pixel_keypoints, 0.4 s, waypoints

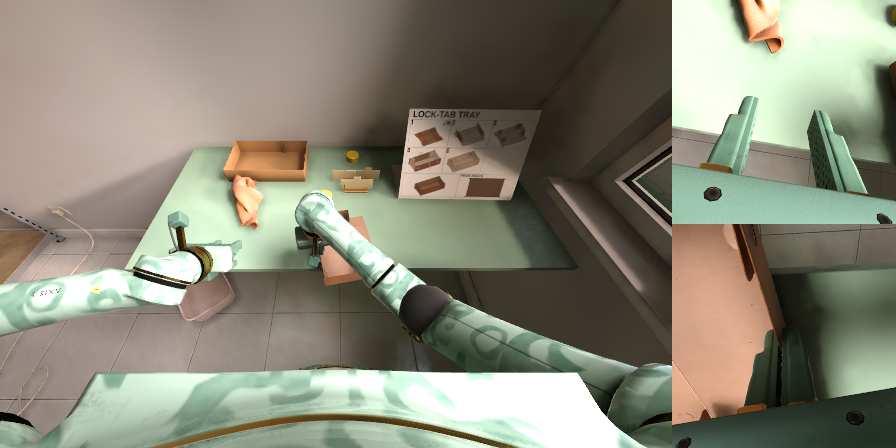R -50 79 666, -2 51 86, -98 15 -11, 1. L -265 52 548, 1 -16 99, 100 0 -1, 39. Base. Head 0 54. Camera 1394, 0 -58 -81

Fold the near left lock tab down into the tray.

R478501516486532511477530517 L361553500 B500500499
